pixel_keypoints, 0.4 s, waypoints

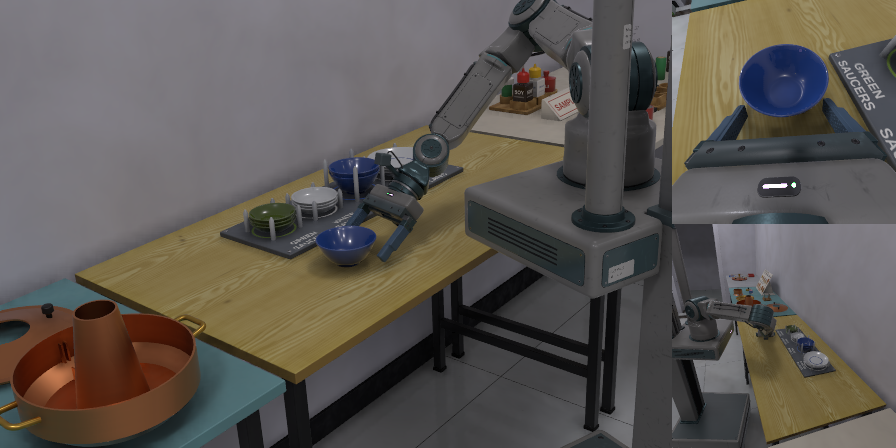R 54 40 1607, -59 78 -19, -60 -27 76, 110. Base. Camera 679, -8 -92 -38

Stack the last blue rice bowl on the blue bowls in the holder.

R572420498558506498516479498 B500500500
